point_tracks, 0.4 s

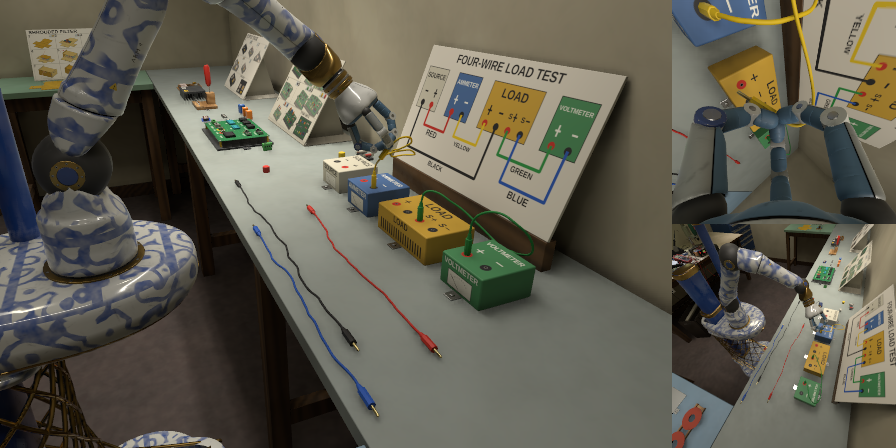R 117 -165 1031, 69 69 22, 67 -50 -55, 6, tips 0 -16 129, 7 -5 135, -8 -5 135. Base. Camera 474, 0 -91 -43
0: (352.0, 99.8, 1.005)
1: (387.2, 146.8, 1.038)
2: (396.5, 139.3, 1.024)
3: (0.000, -0.016, 0.129)
4: (0.007, -0.005, 0.135)
5: (-0.008, -0.005, 0.135)
base: (0.000, 0.000, 0.000)

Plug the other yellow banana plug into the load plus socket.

0: (353.2, 131.7, 1.022)
1: (396.3, 171.9, 1.035)
2: (406.9, 157.5, 1.017)
3: (0.000, -0.009, 0.125)
4: (-0.018, -0.011, 0.112)
5: (0.018, -0.011, 0.112)
